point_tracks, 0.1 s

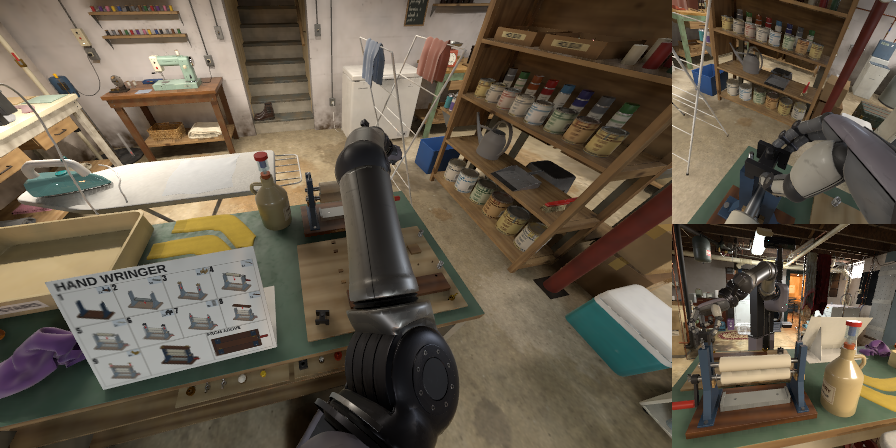R 178 -230 806, -11 16 98, 98 -14 13, 27, tips 11 19 104, 20 59 105, 5 59 105, -9 36 47. Base. Head -56 46. Camera 683, 0 -70 -72
0: (397.1, 141.9, 0.689)
1: (378.2, 159.7, 0.803)
2: (390.7, 158.4, 0.810)
3: (0.011, 0.019, 0.104)
4: (0.020, 0.059, 0.105)
5: (0.005, 0.059, 0.105)
6: (-0.009, 0.036, 0.047)
base: (0.000, 0.000, 0.000)
head: (-0.973, 0.797)

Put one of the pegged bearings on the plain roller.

0: (397.0, 144.5, 0.693)
1: (380.0, 161.1, 0.809)
2: (388.6, 160.2, 0.813)
3: (0.014, 0.033, 0.101)
4: (0.019, 0.051, 0.103)
5: (0.005, 0.053, 0.103)
6: (-0.009, 0.035, 0.047)
